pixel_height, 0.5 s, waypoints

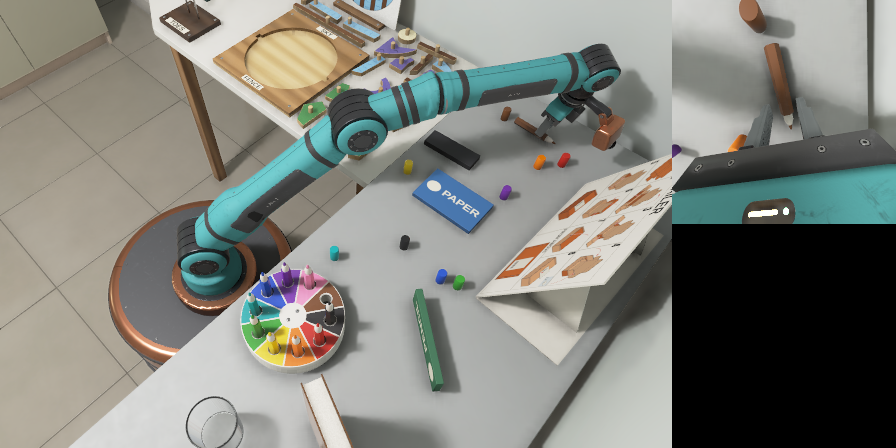R 546 987 940, -14 98 13, 71 1 70, 34. Base. Camera 1027, -1 84 54, 100 1 0

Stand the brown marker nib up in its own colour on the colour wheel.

R541134013 B500500500
